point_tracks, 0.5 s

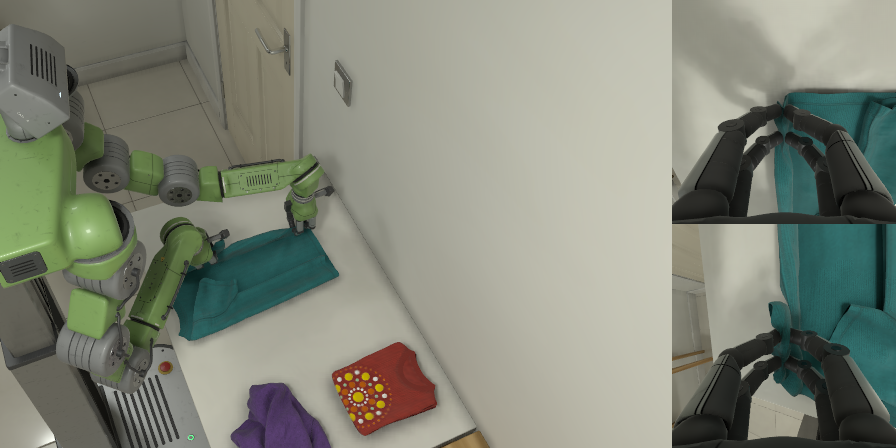R -339 72 1903, 4 16 99, 37 91 -16, 0, tips 19 -7 147, 18 9 147, -18 6 148, -18 -10 147. L -100 2 2029, -10 52 85, 42 80 -44, 0, tips 18 6 147, 18 -10 148, -18 -7 148, -18 8 148. Base. Camera 1658, 5 -61 -79
0: (193.3, 244.7, 1.785)
1: (202.6, 247.1, 1.905)
2: (205.2, 254.3, 1.901)
3: (0.019, -0.007, 0.147)
4: (0.018, 0.009, 0.147)
5: (-0.018, 0.006, 0.148)
6: (-0.018, -0.010, 0.147)
10: (301.2, 200.0, 1.927)
11: (300.1, 226.6, 2.024)
12: (297.2, 220.8, 2.033)
13: (0.018, 0.006, 0.147)
14: (0.018, -0.010, 0.148)
15: (-0.018, -0.007, 0.148)
16: (-0.018, 0.008, 0.148)
base: (0.000, 0.000, 0.000)

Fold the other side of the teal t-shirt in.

0: (198.8, 256.4, 1.776)
1: (208.1, 258.8, 1.896)
2: (210.7, 266.0, 1.892)
3: (0.019, 0.025, 0.126)
4: (0.018, -0.035, 0.115)
5: (-0.018, -0.038, 0.114)
6: (-0.018, 0.032, 0.116)
10: (303.4, 204.0, 1.922)
11: (301.8, 229.9, 2.021)
12: (298.9, 224.0, 2.029)
13: (0.018, -0.026, 0.126)
14: (0.018, 0.035, 0.115)
15: (-0.018, 0.038, 0.113)
16: (-0.018, -0.035, 0.116)
